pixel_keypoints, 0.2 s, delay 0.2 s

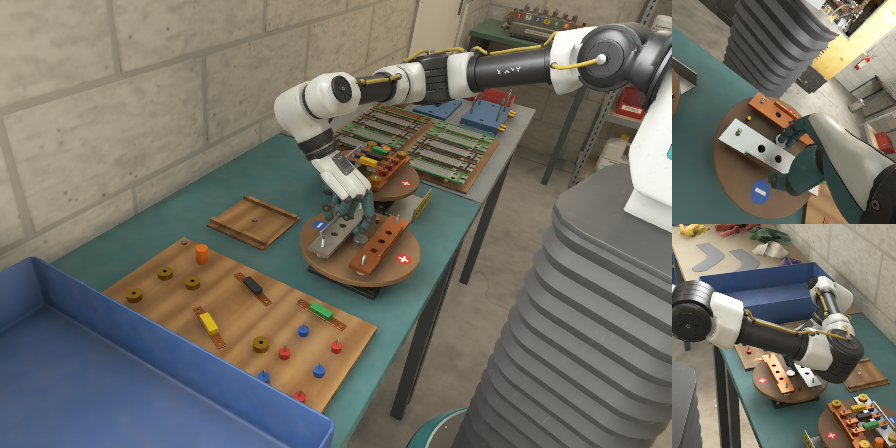R 16 -7 935, -12 81 57, 88 35 -33, 46, tips 15 16 125, 24 77 126, 6 77 126, -10 42 57, -22 41 51. Base. Camera 598, 12 -82 -56

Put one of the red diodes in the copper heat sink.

R523393434497472444530496432t500499500i500501500m500501500r500499508l501498506 B500500500
